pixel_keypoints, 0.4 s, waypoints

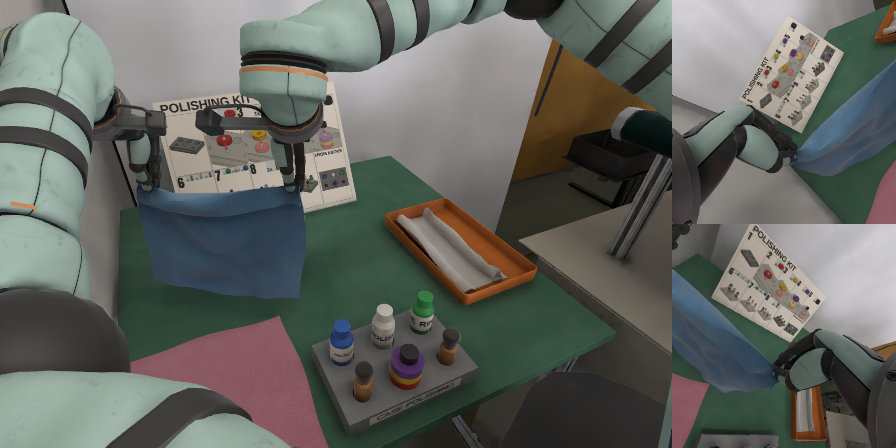R -59 -51 523, 0 82 57, -1 -57 82, 0, tips 15 37 102, 18 49 105, 3 43 105. L -252 -58 530, -5 80 59, 6 59 -80, 0, tips 11 -30 103, 17 -38 104, 3 -44 103. Base. Camera 532, 0 -82 -58

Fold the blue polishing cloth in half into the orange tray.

R449308499t500512495i498488496m501496498 L293305499t504483493i499512494m500501500 B501501458
